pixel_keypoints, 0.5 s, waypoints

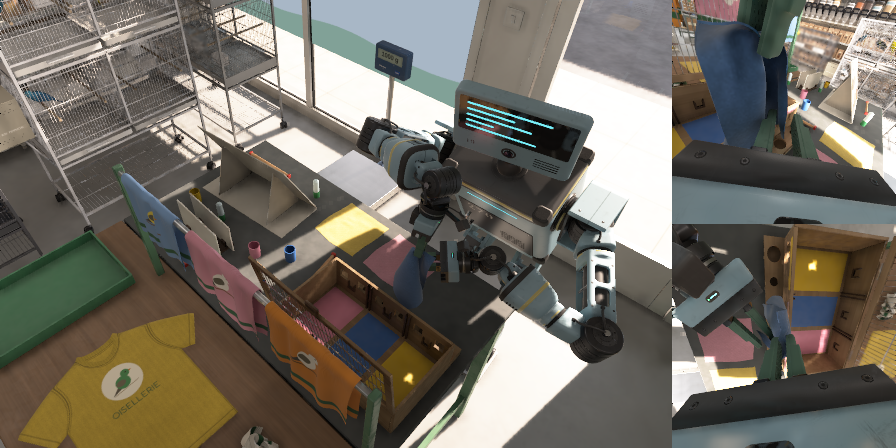R 216 69 1243, -14 80 59, -46 47 -75, 8. L 214 105 1331, -98 3 21, 13 -71 69, 22. Base. Camera 1242, 0 -70 -72

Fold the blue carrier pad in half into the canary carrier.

R594482500584535498581542502 L620554500576550494575559506
